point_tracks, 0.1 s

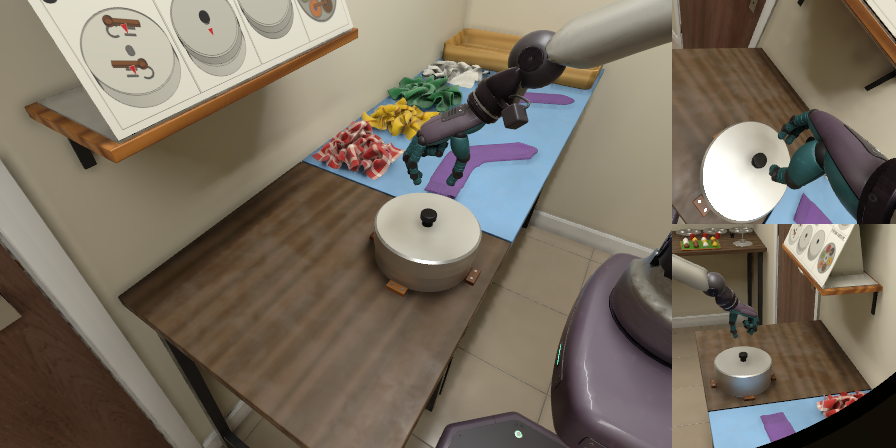R 176 -84 709, 3 74 67, -97 -14 20, 42, tips 15 18 124, 24 75 126, 6 75 125, -10 40 66, -22 39 59. Base. Camera 1465, -3 -74 -67
0: (443.8, 114.1, 0.628)
1: (451.3, 178.2, 0.703)
2: (415.9, 174.2, 0.715)
3: (0.015, 0.018, 0.124)
4: (0.024, 0.075, 0.126)
5: (0.006, 0.075, 0.125)
6: (-0.010, 0.040, 0.066)
7: (-0.022, 0.039, 0.059)
base: (0.000, 0.000, 0.000)

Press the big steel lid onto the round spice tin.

done
